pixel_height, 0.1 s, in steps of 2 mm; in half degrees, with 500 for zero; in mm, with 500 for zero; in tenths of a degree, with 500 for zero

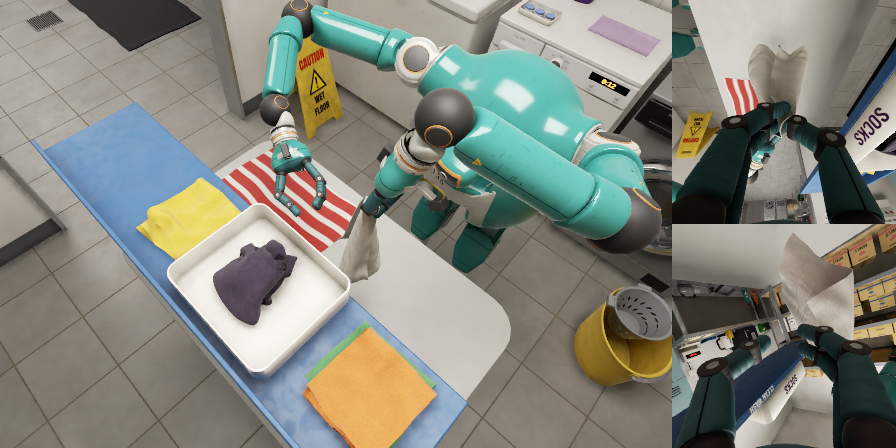R -47 738 532, 32 33 -89, 93 -28 23, 29, tips 0 -23 146, 12 23 147, -12 23 147. L 77 582 418, -27 96 11, -67 -11 -74, 0, tips 0 1 145, 12 -1 145, -12 -6 149. Base. Camera 1809, 2 83 55, 100 -2 0

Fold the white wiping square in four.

R306206532491495505501t500500500i500500500m500500500 L372206614500500500500t500471479i500521487m500529482 B500500500
